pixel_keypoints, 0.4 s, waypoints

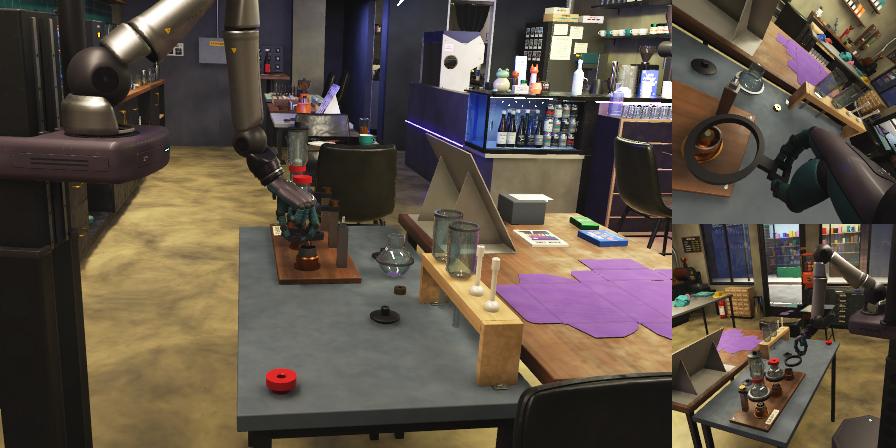R -93 26 1485, -8 97 24, 98 11 -13, 24, tips 16 29 123, 23 68 125, 7 68 124, -10 42 56, -22 42 51. Base. Camera 544, 3 -97 -26

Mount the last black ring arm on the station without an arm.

R476422519465498513477497525t504530488i499484495m499486495r500500500l500500500 B500500500
